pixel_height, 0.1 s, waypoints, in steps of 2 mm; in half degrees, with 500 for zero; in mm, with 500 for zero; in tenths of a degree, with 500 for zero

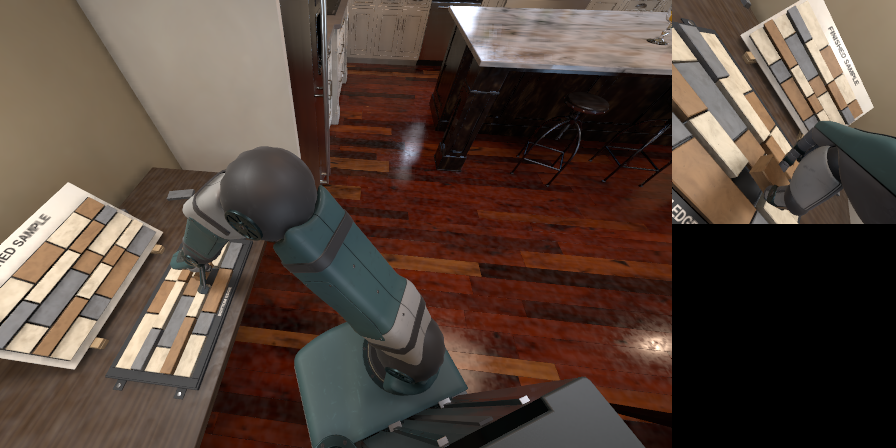R -393 665 338, 3 97 26, -99 1 10, 12, tips 15 28 124, 15 65 125, 6 44 63. Base. Camera 1573, 0 80 60, 100 0 0

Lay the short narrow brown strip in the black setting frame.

R203267449501500500488t502518495i503482494m500499500 B500500500
